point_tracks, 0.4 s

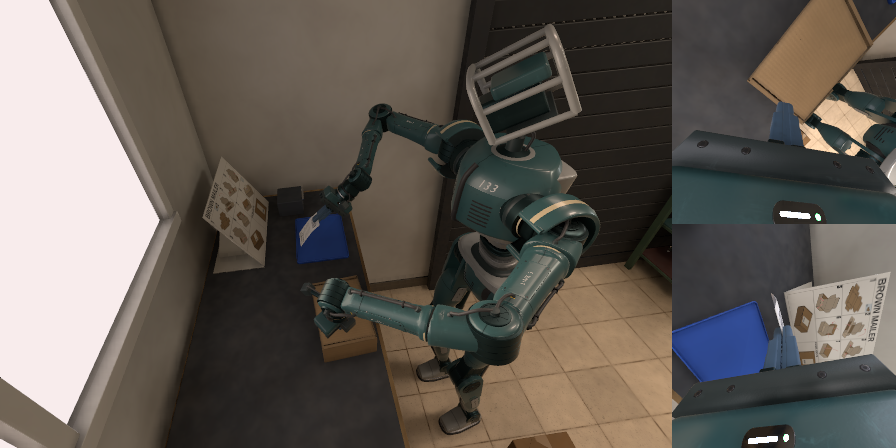R -67 -17 1200, -70 61 36, -69 -49 -53, 0. L 10 260 893, 6 52 85, 73 -60 32, 0. Base. Camera 944, -6 -77 -64
0: (340.1, 196.1, 1.157)
1: (317.8, 219.6, 1.205)
2: (313.6, 216.7, 1.195)
10: (336.5, 308.7, 0.791)
11: (341.8, 320.4, 0.896)
12: (336.2, 325.7, 0.890)
base: (0.000, 0.000, 0.000)

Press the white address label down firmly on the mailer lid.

0: (350.5, 215.3, 1.088)
1: (326.5, 239.6, 1.135)
2: (322.1, 236.8, 1.124)
10: (326.4, 297.8, 0.819)
11: (335.5, 313.2, 0.920)
12: (329.2, 317.4, 0.915)
